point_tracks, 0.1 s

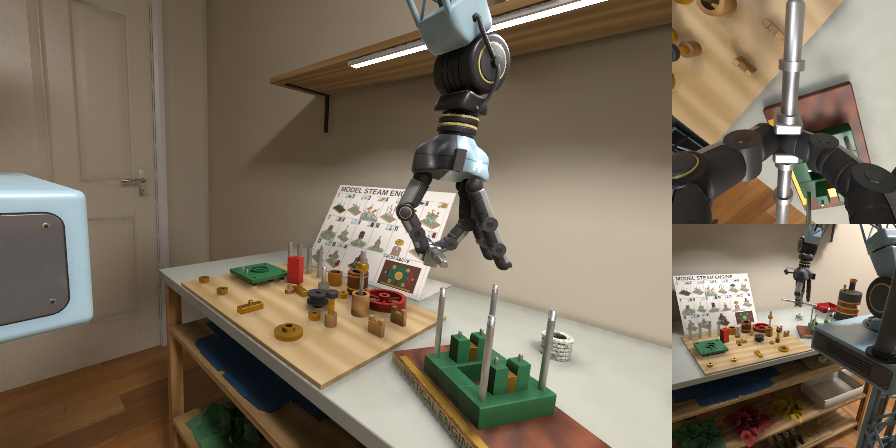R 160 33 544, -16 97 16, 98 18 -9, 0, tips 0 -16 174, 30 105 172, 0 6 175, -30 105 172. Camera 1096, 5 -99 -15
0: (446.7, 170.7, 0.524)
1: (425.0, 241.7, 0.545)
2: (437.1, 243.9, 0.543)
3: (0.000, -0.016, 0.174)
4: (0.030, 0.105, 0.172)
5: (0.000, 0.006, 0.175)
6: (-0.030, 0.105, 0.172)

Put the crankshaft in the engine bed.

0: (474.4, 162.5, 0.470)
1: (450.8, 242.5, 0.485)
2: (463.6, 244.4, 0.487)
3: (0.000, -0.007, 0.170)
4: (0.030, 0.108, 0.170)
5: (0.000, -0.006, 0.169)
6: (-0.030, 0.108, 0.170)
